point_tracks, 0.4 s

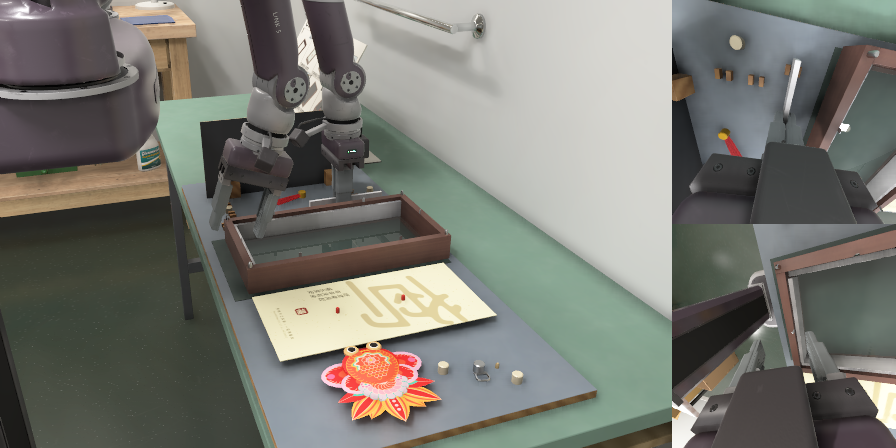R -149 0 996, -32 90 30, 89 17 43, 60. L 11 -48 1211, 0 90 44, 33 41 -85, 5. Base. Camera 524, 0 -90 -44
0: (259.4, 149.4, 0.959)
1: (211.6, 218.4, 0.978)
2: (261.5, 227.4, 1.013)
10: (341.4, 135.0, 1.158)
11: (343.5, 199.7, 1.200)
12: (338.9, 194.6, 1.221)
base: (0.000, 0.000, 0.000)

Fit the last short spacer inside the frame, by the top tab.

0: (259.4, 149.4, 0.959)
1: (211.6, 218.4, 0.978)
2: (261.5, 227.4, 1.012)
10: (341.7, 126.8, 1.152)
11: (343.4, 191.7, 1.196)
12: (339.7, 187.6, 1.213)
